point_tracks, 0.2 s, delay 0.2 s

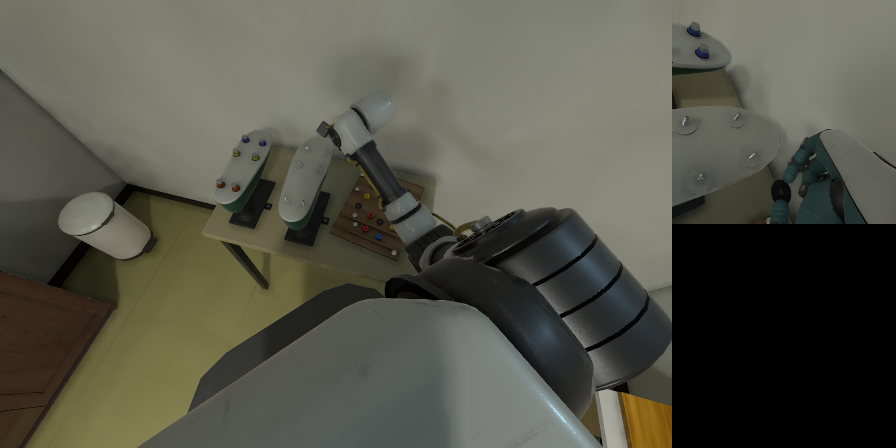R 22 -212 763, 0 48 88, -37 -82 44, 10, tips 18 29 106, 18 64 108, 6 44 68, -10 42 60, -21 40 54. Base. Head -33 61. Camera 785, 0 -48 -88
0: (344.3, 111.8, 0.658)
1: (344.9, 151.2, 0.756)
2: (340.9, 144.0, 0.770)
3: (0.018, 0.029, 0.106)
4: (0.018, 0.064, 0.108)
5: (0.006, 0.044, 0.068)
6: (-0.010, 0.042, 0.060)
7: (-0.021, 0.040, 0.054)
base: (0.000, 0.000, 0.000)
head: (-0.576, 1.067)

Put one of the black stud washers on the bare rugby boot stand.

0: (322.9, 106.7, 0.670)
1: (326.2, 145.8, 0.770)
2: (322.9, 139.5, 0.781)
3: (0.018, 0.031, 0.105)
4: (0.018, 0.060, 0.106)
5: (0.006, 0.044, 0.067)
6: (-0.010, 0.042, 0.059)
